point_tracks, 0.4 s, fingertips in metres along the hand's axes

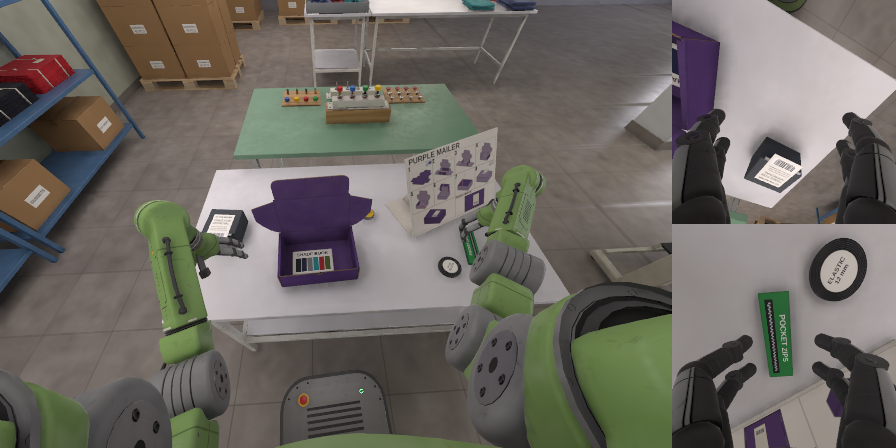R 485 43 838, -2 60 80, -99 -12 7, 69, tips 19 -42 146, 18 42 146, -18 42 146, -18 -42 146. L -341 109 700, -1 46 89, -88 41 -22, 126, tips 18 74 147, 18 -74 147, -18 -74 147, -18 74 147. Base. Head -7 53. Camera 772, 0 -60 -80
0: (494.6, 213.7, 0.741)
1: (489.0, 237.2, 0.834)
2: (462.5, 233.9, 0.841)
3 thumb: (0.019, -0.042, 0.146)
4 index: (0.018, 0.042, 0.146)
5 middle: (-0.018, 0.042, 0.146)
6 ring: (-0.018, -0.042, 0.146)
10: (195.6, 245.1, 0.593)
11: (191.0, 272.3, 0.684)
12: (241.2, 249.7, 0.716)
13 thumb: (0.018, 0.074, 0.147)
14 index: (0.018, -0.074, 0.147)
15 middle: (-0.018, -0.074, 0.147)
16 ring: (-0.018, 0.074, 0.147)
base: (0.000, 0.000, 0.000)
head: (-0.123, 0.926)

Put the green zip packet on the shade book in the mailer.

0: (497.0, 213.4, 0.742)
1: (491.7, 236.3, 0.836)
2: (465.1, 233.8, 0.842)
4 index: (0.018, 0.043, 0.146)
6 ring: (-0.018, -0.043, 0.146)
10: (195.6, 245.2, 0.593)
11: (190.9, 272.4, 0.684)
12: (241.1, 249.7, 0.716)
14 index: (0.018, -0.073, 0.147)
